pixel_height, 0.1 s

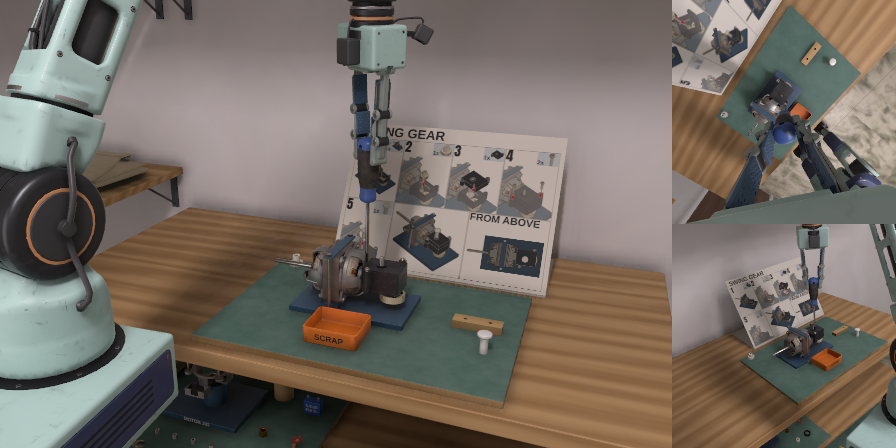R 53 232 991, 1 100 2, 53 1 -85, 31. Base. Camera 533, 0 34 94, 100 0 0

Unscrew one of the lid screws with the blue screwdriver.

R369147301500558500471 B500500500
